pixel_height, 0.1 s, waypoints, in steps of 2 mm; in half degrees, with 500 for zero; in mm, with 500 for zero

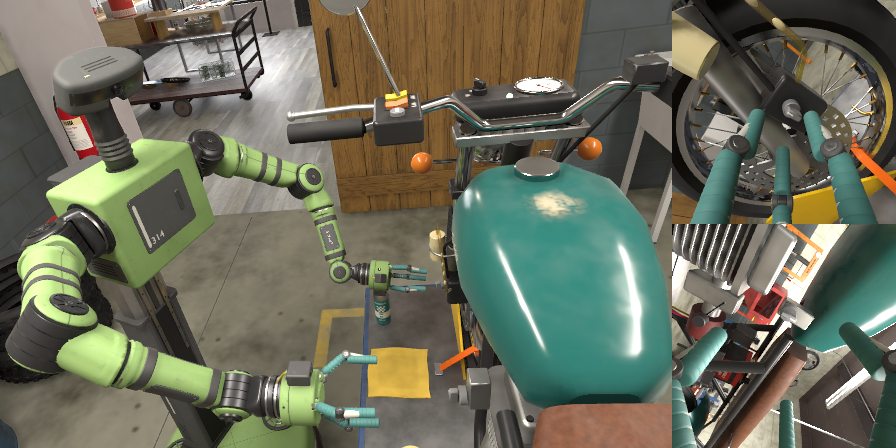R -22 622 449, 99 3 -9, 10 -43 90, 102. L 120 877 1001, 98 11 -17, -21 43 -88, 42. Camera 1714, -8 55 83, 99 14 0

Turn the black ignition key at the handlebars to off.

R377397546500501500500 L415268431501511504500
